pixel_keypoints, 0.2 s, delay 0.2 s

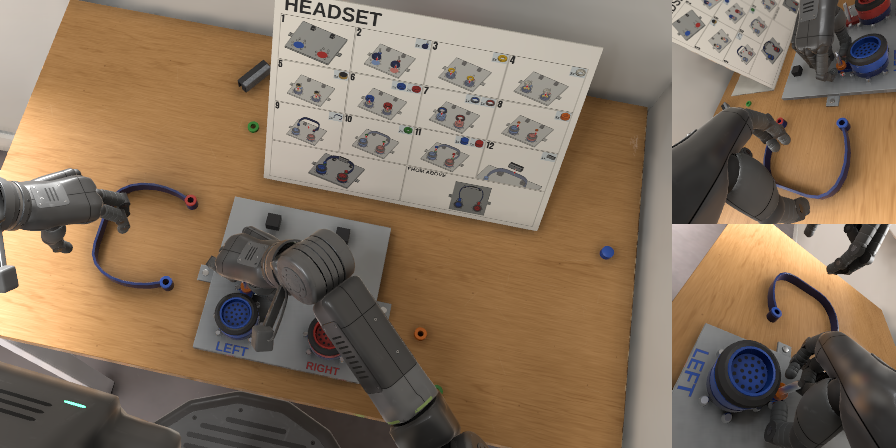R -126 87 1103, -1 36 93, -89 -43 15, 15, tips 17 26 107, 17 68 108, 6 43 73, -10 41 63, -22 40 57. L -330 13 1045, 0 35 93, -89 43 -17, 62, tips 15 -8 125, 24 -85 125, 6 -85 126, -10 -40 66, -22 -39 59. Base. Camera 1083, 1 -36 -93

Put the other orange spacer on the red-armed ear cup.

R416523432435575439415561438t500500500i500500500m500500501r500500503l501500502 L229462500227533500288492500t500500500i500499500m500500500r500500500l500500500
